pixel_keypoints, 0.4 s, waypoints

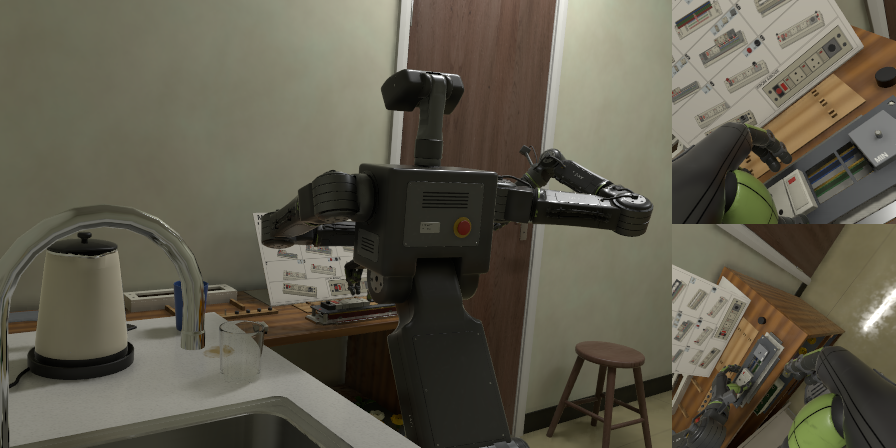R 421 -51 1871, -94 27 -21, 5 72 69, 96, tips 15 -12 123, 21 106 124, 4 106 125, -13 107 122, -28 104 102. L 78 204 1938, -6 99 15, 54 16 -83, 53, tips 15 -12 124, 24 -81 125, 6 -80 125, -10 -42 56, -22 -41 51. Base. Camera 534, 6 -99 -14

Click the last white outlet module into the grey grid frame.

R683456500648449500644494500t500500500i500500500m500500500r500500500l500500500 L497530492496595487492585497t500501500i500498500m501497500r500502509l501502507 B500500500
